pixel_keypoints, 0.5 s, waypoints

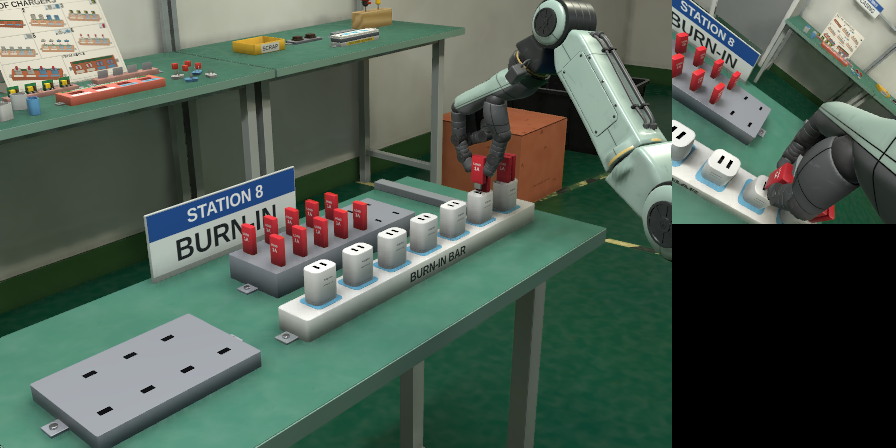R 231 -97 1302, 3 93 38, -70 -25 67, 8, tips 19 36 148, 21 73 150, 8 54 76, -13 52 67. Camera 540, -3 -93 -38

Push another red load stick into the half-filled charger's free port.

R644304502646415504636410500t502517495i502485495m500500500r500500500
